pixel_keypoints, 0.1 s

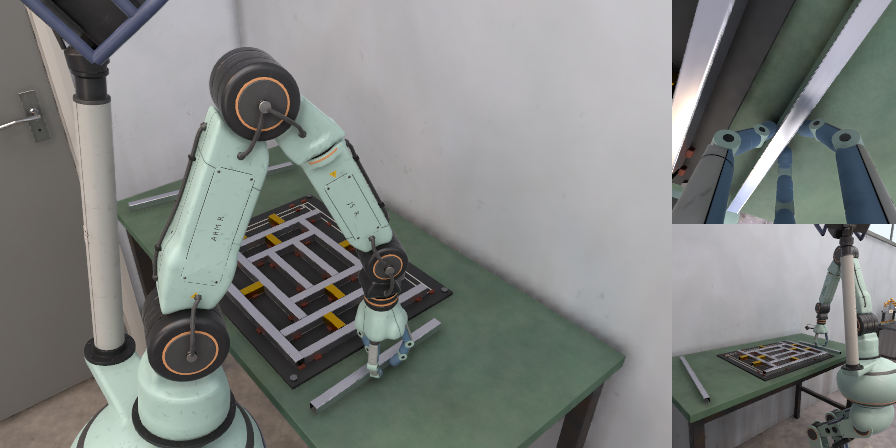R 85 256 1107, 4 83 56, 64 41 -65, 28, tips 0 -18 148, 20 13 147, -20 13 147. Base. Camera 844, -3 -83 -56

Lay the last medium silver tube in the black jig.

R544627497538691492550705501t500511495i497492498m503493498 B500500500
